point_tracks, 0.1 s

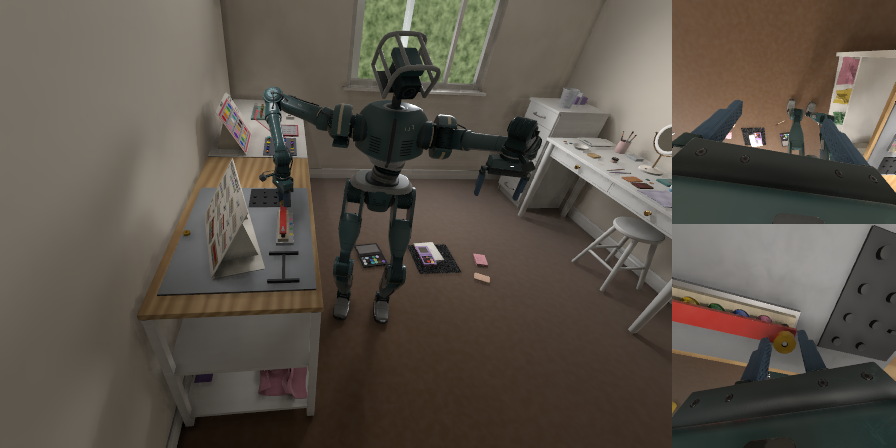R -236 -100 1500, -7 80 59, -56 -52 64, 38. L 505 -96 1057, -7 81 59, -99 -13 6, 110. Base. Camera 906, 7 -81 -59
0: (281.6, 176.9, 1.429)
1: (285.2, 203.8, 1.481)
2: (279.2, 197.6, 1.518)
10: (509.7, 157.5, 0.987)
11: (474.4, 190.1, 1.061)
12: (516.5, 195.2, 1.053)
base: (0.000, 0.000, 0.000)

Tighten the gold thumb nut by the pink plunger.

0: (281.4, 176.9, 1.429)
1: (287.5, 202.7, 1.489)
2: (276.9, 198.6, 1.510)
10: (509.6, 157.5, 0.987)
11: (474.4, 190.1, 1.061)
12: (516.5, 195.2, 1.053)
